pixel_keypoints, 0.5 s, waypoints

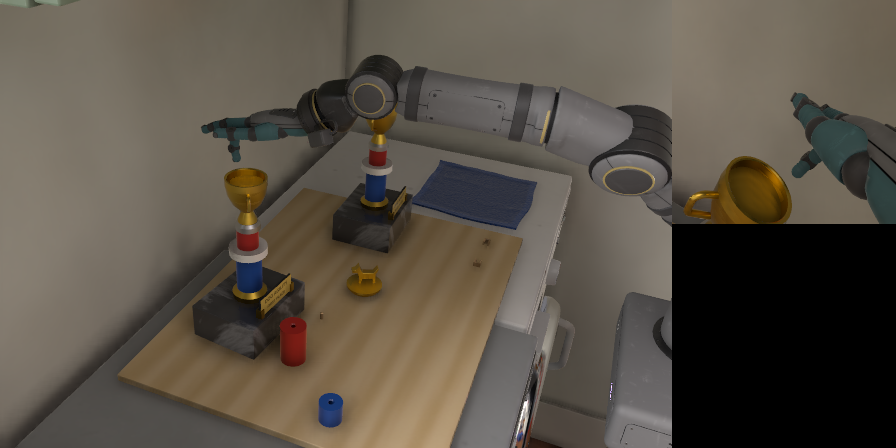R -117 -74 952, -40 79 47, -81 -55 23, 0, tips 47 88 62, 23 121 81, -2 73 104. Base. Camera 702, 4 -86 -52

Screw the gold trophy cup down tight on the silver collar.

R450288563421410488407402494i500500500m499500500 B500500500
